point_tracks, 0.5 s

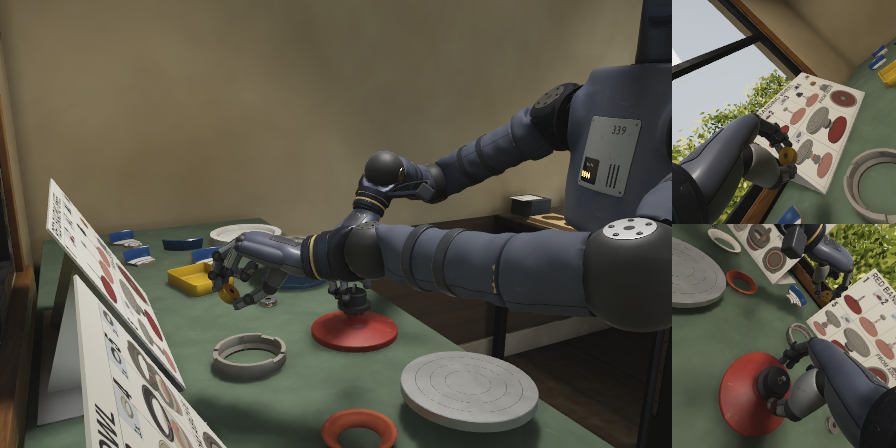R 33 112 973, 0 97 24, -65 19 -73, 55, tips 15 12 124, 23 82 125, 6 82 125, -10 41 65, -22 39 59. L -149 95 780, -66 70 27, 69 71 -16, 22, tips 15 -27 124, 24 -64 125, 6 -64 125, -10 -43 56, -22 -42 51. Base. Camera 434, 0 -97 -24
0: (354.1, 220.7, 0.944)
1: (366.7, 280.9, 1.001)
2: (340.1, 292.4, 0.946)
3: (0.015, 0.012, 0.124)
4: (0.023, 0.082, 0.125)
5: (0.006, 0.082, 0.125)
6: (-0.010, 0.041, 0.065)
7: (-0.022, 0.039, 0.059)
10: (283.5, 231.1, 0.747)
11: (239.9, 300.9, 0.776)
12: (220.4, 279.5, 0.783)
13: (0.015, -0.027, 0.124)
14: (0.024, -0.064, 0.125)
15: (0.006, -0.064, 0.125)
16: (-0.010, -0.043, 0.056)
17: (-0.022, -0.042, 0.051)
base: (0.000, 0.000, 0.000)

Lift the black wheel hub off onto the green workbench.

0: (354.2, 227.5, 0.947)
1: (366.5, 287.2, 1.004)
2: (340.0, 298.9, 0.949)
3: (0.015, 0.011, 0.124)
7: (-0.021, 0.039, 0.059)
10: (283.8, 231.0, 0.747)
11: (235.9, 296.6, 0.777)
12: (223.6, 282.9, 0.781)
13: (0.015, -0.044, 0.119)
14: (0.022, -0.055, 0.123)
15: (0.006, -0.057, 0.122)
17: (-0.021, -0.042, 0.051)
